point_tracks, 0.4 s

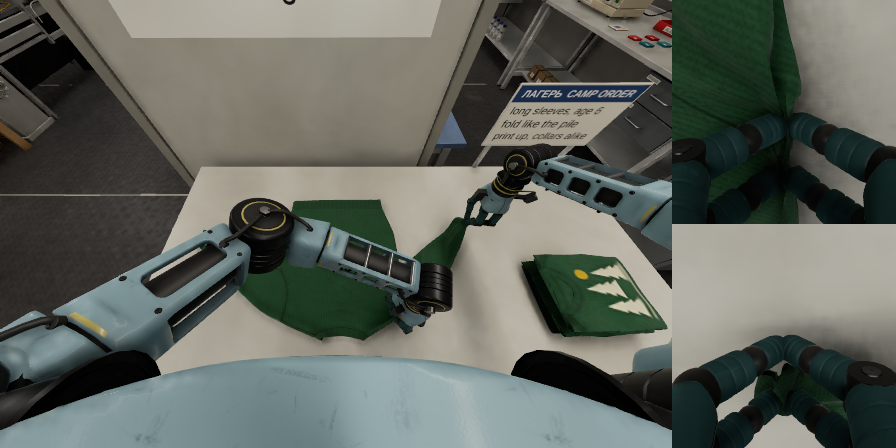R 411 -13 663, 0 54 84, -11 84 -54, 0, tips 18 -5 131, 19 4 132, -19 8 130, -19 -8 130. L 168 231 581, 0 54 84, 42 77 -49, 0, tips 19 10 129, 19 -6 127, -19 -8 128, -19 8 128. Base. Head 0 57. Camera 637, 0 -54 -84
0: (498.8, 191.8, 0.562)
1: (473.0, 215.7, 0.669)
2: (474.5, 221.3, 0.658)
3: (0.018, -0.005, 0.131)
4: (0.019, 0.004, 0.132)
5: (-0.019, 0.008, 0.130)
6: (-0.019, -0.008, 0.130)
10: (413.8, 300.4, 0.480)
11: (402.1, 315.7, 0.576)
12: (397.8, 308.3, 0.586)
13: (0.019, 0.010, 0.129)
14: (0.019, -0.006, 0.127)
15: (-0.019, -0.008, 0.128)
16: (-0.019, 0.008, 0.128)
base: (0.000, 0.000, 0.000)
head: (0.000, 1.000)

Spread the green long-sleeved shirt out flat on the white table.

0: (494.5, 202.7, 0.603)
1: (471.0, 223.4, 0.710)
2: (472.4, 228.8, 0.699)
3: (0.019, 0.020, 0.115)
4: (0.019, -0.032, 0.103)
5: (-0.019, -0.024, 0.108)
6: (-0.019, 0.025, 0.107)
10: (413.6, 301.1, 0.482)
11: (402.0, 316.2, 0.578)
12: (397.7, 308.8, 0.588)
13: (0.019, -0.009, 0.119)
14: (0.019, 0.020, 0.111)
15: (-0.019, 0.020, 0.110)
16: (-0.019, -0.020, 0.109)
